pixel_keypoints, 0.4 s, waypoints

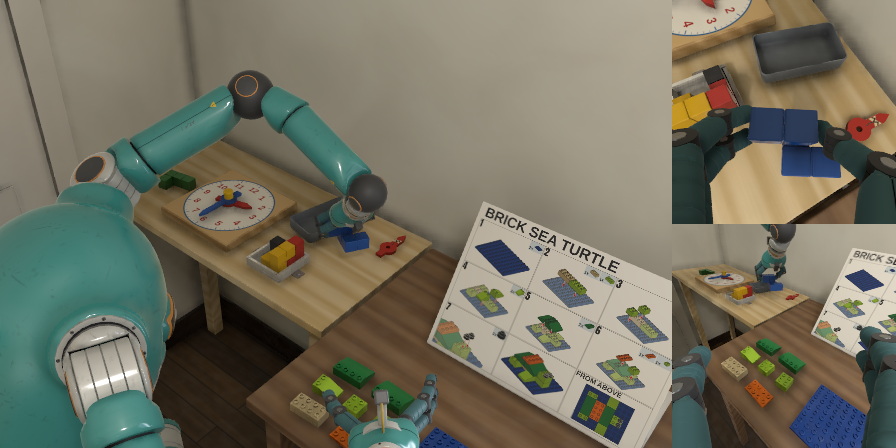R 64 242 1012, 3 -34 94, 99 -10 -6, 126, tips 0 -75 146, 12 74 147, -12 74 147. L 9 4 1525, -21 26 94, 94 -19 27, 49, tips 0 33 145, 12 -33 146, -12 -33 146. Base. Camera 1013, 1 -81 -58

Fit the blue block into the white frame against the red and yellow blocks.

R547830500 L497462493511486489486485503t500475492i500521495m500521495
